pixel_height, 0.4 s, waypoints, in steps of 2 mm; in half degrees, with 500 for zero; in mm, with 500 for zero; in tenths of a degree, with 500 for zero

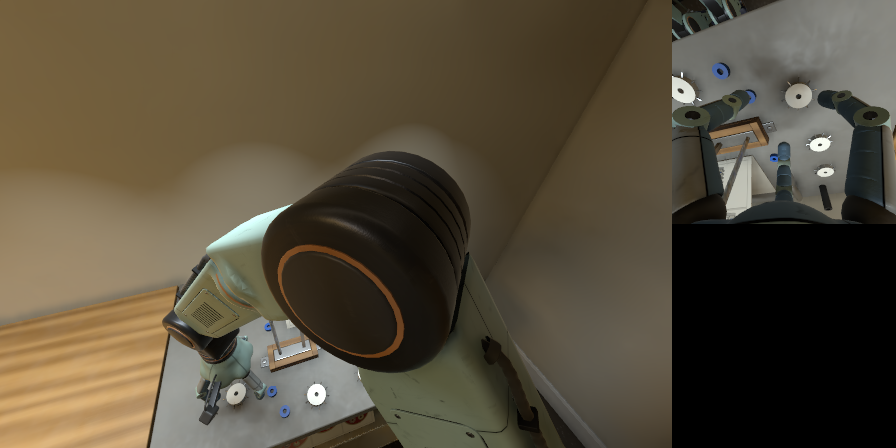R -204 605 214, 1 100 0, -89 1 46, 86, tips 0 -52 147, 44 25 147, -44 25 147. Base. Camera 1534, 0 63 78, 100 0 0

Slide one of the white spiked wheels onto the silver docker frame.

R238387448500506500501i501500500m499500500 B500500500
